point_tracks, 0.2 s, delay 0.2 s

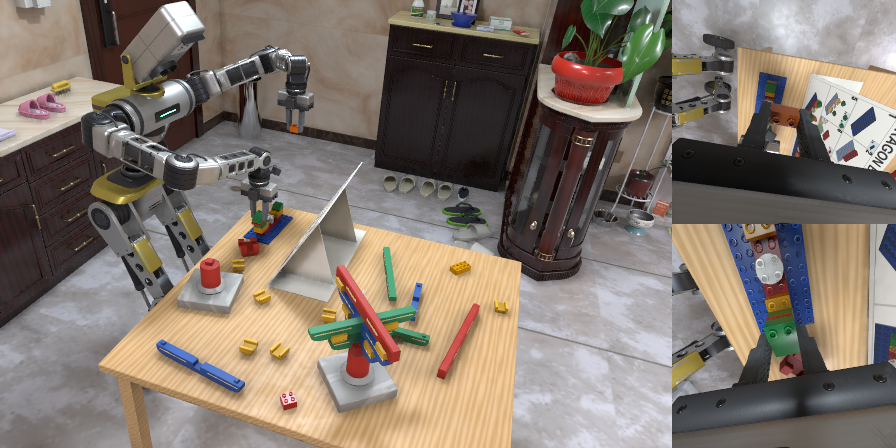R -255 -29 1767, -7 85 53, 93 25 -28, 31. L -138 -326 1794, -7 85 53, 92 25 -29, 31. Base. Camera 1011, 7 -85 -52
0: (258.2, 182.2, 1.704)
1: (251.6, 212.3, 1.774)
2: (265.1, 216.1, 1.760)
10: (294.9, 91.5, 1.731)
11: (300.9, 127.8, 1.787)
12: (287.2, 124.8, 1.802)
base: (0.000, 0.000, 0.000)

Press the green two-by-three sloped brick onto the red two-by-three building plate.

0: (257.9, 183.5, 1.705)
1: (255.5, 214.5, 1.772)
2: (260.9, 216.0, 1.767)
10: (295.0, 91.5, 1.731)
11: (299.5, 127.5, 1.788)
12: (288.6, 125.1, 1.800)
